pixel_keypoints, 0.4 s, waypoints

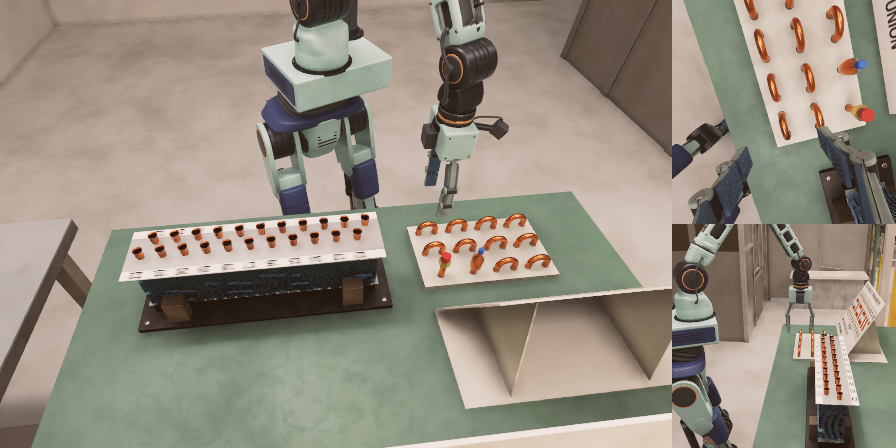R 211 -65 840, 1 67 74, 10 73 -67, 82. Base. Camera 713, -1 -68 -73

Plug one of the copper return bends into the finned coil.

R605414548593467521598489566 B500500500
